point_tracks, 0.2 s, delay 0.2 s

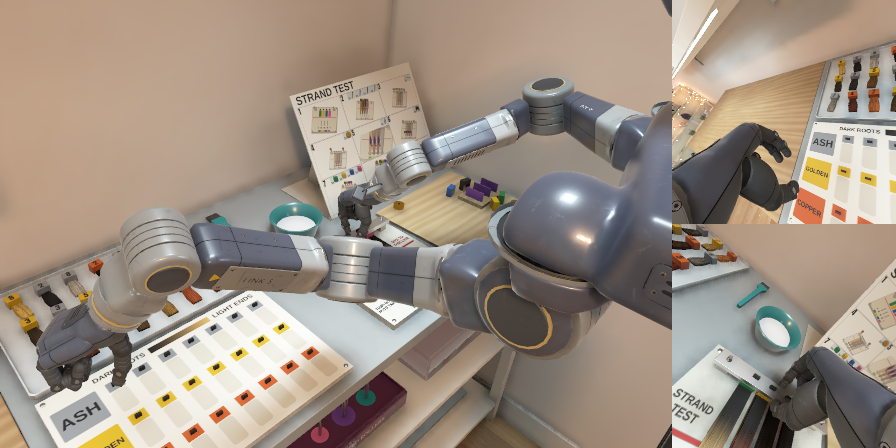R 38 18 1135, -3 82 57, -69 -43 58, 9, tips 16 29 124, 15 62 126, 7 45 63, -10 43 56, -22 42 50. L -292 186 641, -3 83 56, 100 4 0, 34, tips 15 -23 124, 24 -71 125, 6 -71 125, -10 -40 66, -22 -39 60. Base. Camera 692, 3 -83 -56
0: (355.3, 183.2, 1.066)
1: (357.2, 234.1, 1.126)
2: (347.6, 228.2, 1.143)
3: (0.016, 0.029, 0.124)
4: (0.015, 0.062, 0.126)
5: (0.007, 0.045, 0.063)
6: (-0.010, 0.043, 0.056)
7: (-0.022, 0.042, 0.050)
10: (71.8, 302.2, 0.573)
11: (118.3, 376.0, 0.641)
12: (74.3, 374.5, 0.641)
13: (0.015, -0.023, 0.124)
14: (0.024, -0.071, 0.125)
15: (0.006, -0.071, 0.125)
16: (-0.010, -0.040, 0.066)
17: (-0.022, -0.039, 0.060)
base: (0.000, 0.000, 0.000)

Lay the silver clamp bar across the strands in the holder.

0: (356.4, 179.4, 1.064)
1: (360.0, 231.6, 1.122)
2: (347.0, 223.8, 1.144)
3: (0.016, 0.019, 0.124)
4: (0.015, 0.071, 0.126)
5: (0.007, 0.044, 0.065)
6: (-0.010, 0.042, 0.057)
7: (-0.022, 0.041, 0.052)
10: (71.9, 302.1, 0.574)
11: (118.5, 375.9, 0.641)
12: (74.3, 374.4, 0.641)
13: (0.015, -0.022, 0.124)
14: (0.024, -0.071, 0.126)
15: (0.006, -0.072, 0.125)
17: (-0.021, -0.039, 0.060)
